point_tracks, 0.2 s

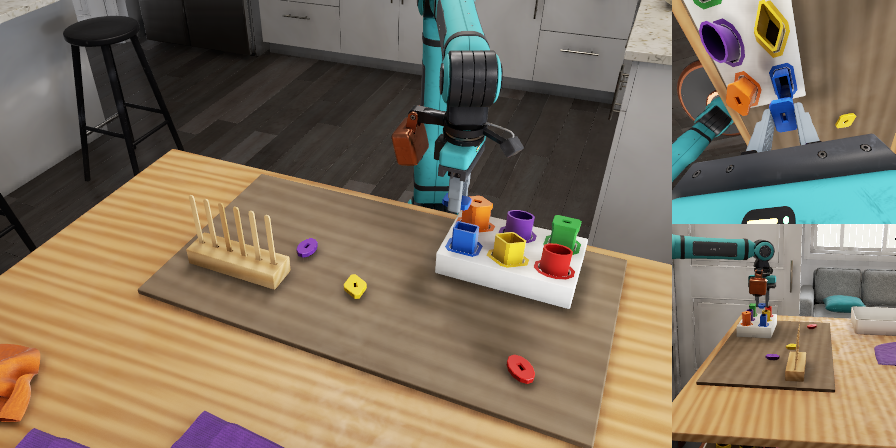R 213 -43 1108, 3 81 59, -44 54 -72, 29. Camera 1652, -4 -81 -59
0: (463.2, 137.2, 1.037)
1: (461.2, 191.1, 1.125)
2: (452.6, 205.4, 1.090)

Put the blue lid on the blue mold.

0: (473.7, 148.5, 1.034)
1: (469.0, 206.0, 1.112)
2: (465.6, 212.1, 1.098)
